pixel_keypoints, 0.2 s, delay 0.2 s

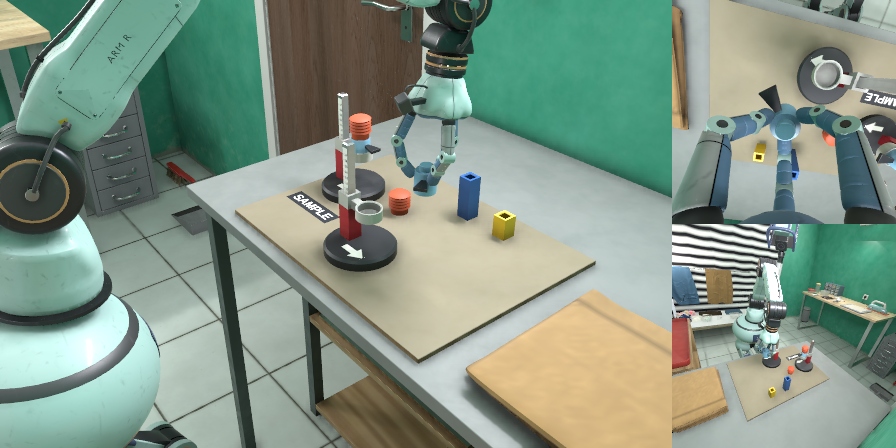R 139 -80 1036, -11 91 40, -30 -41 86, 30, tips 0 -22 146, 21 12 146, -20 12 146. Base. Camera 639, -3 -86 -52

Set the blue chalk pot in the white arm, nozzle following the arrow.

R571294509574415513557407493t500517493i480488488m521489488
